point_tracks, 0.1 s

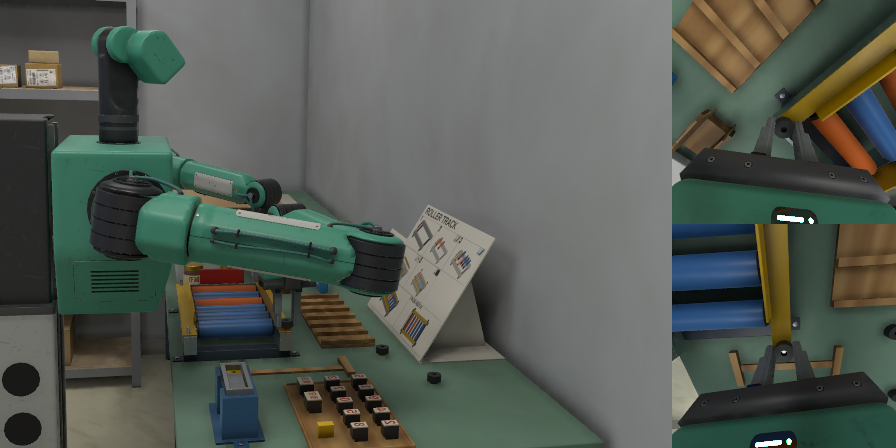R -103 199 1710, -3 98 19, 94 -3 34, 25. L -183 130 2066, -2 98 18, -64 13 -76, 25. Base. Camera 600, 3 -98 -19
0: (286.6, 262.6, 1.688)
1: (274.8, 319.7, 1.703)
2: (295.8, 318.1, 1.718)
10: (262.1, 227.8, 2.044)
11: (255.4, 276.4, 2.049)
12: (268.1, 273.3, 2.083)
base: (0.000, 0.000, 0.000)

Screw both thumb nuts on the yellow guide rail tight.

0: (286.5, 262.5, 1.687)
1: (280.9, 318.5, 1.711)
2: (290.3, 319.2, 1.708)
10: (261.6, 227.8, 2.044)
11: (257.2, 275.0, 2.063)
12: (264.9, 274.5, 2.070)
